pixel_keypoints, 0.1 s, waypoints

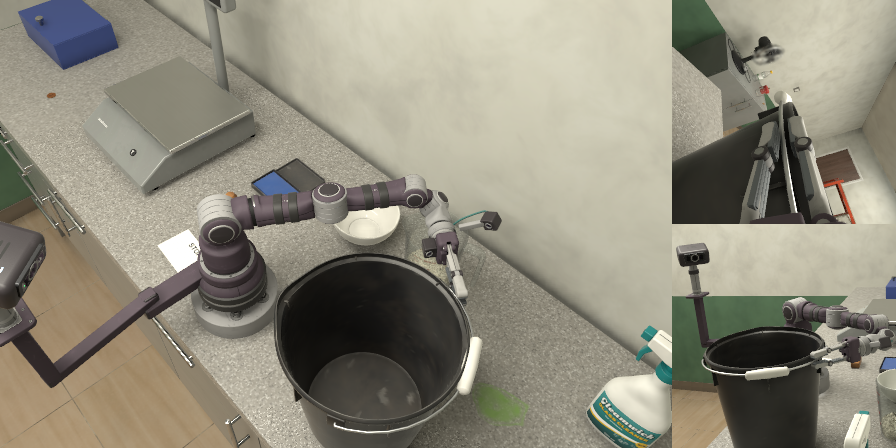R 189 104 875, 9 73 -68, -8 -67 -74, 10. Camera 1891, 1 -66 -75

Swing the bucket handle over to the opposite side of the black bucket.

R605506490623595480619580486
